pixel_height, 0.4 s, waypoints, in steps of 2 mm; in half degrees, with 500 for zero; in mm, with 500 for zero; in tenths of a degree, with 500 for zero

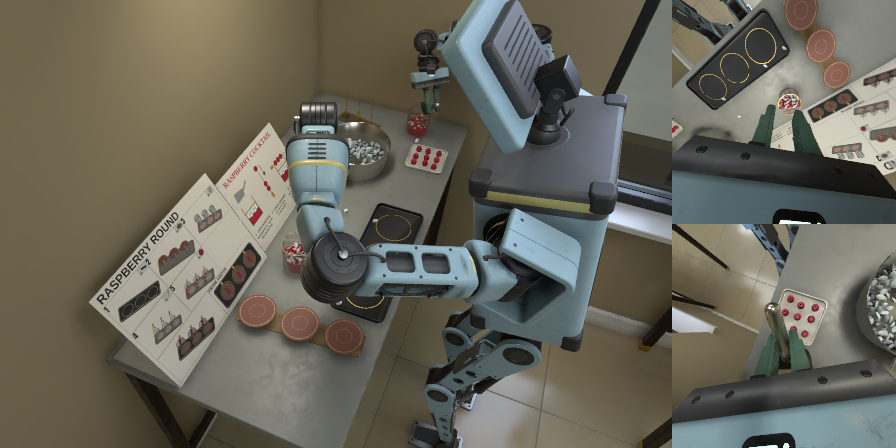R 323 935 1371, 18 89 -43, -97 10 -21, 15. L -26 782 802, 0 100 0, -94 0 -35, 25. Base. Camera 1970, 1 74 68, 100 -1 0

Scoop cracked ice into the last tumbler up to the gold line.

R431103522488500499485 L319196594 B500500500
